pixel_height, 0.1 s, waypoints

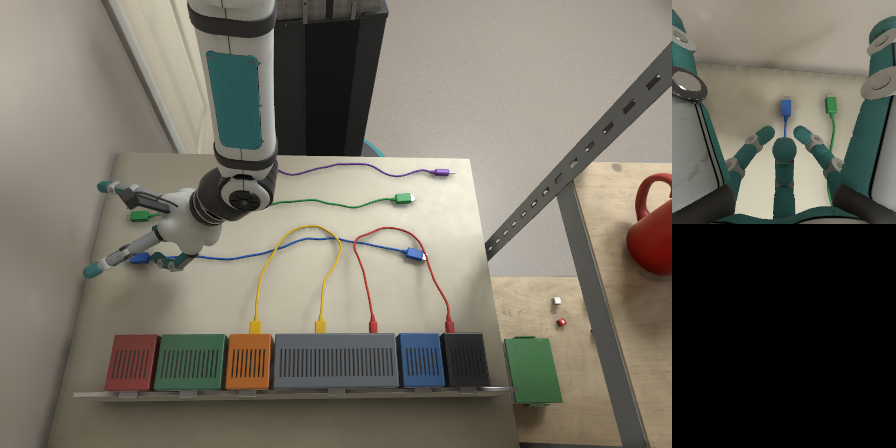R -259 684 283, -69 72 -8, 51 56 65, 95, tips 0 -125 123, 112 -36 129, 12 17 147, 13 -17 93, -19 -6 147. Base. Camera 756, 5 90 43, 100 -6 0

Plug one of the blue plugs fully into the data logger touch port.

R153243068500503500499t500500500i500500500m500499500r500500500l500499500 B500500500
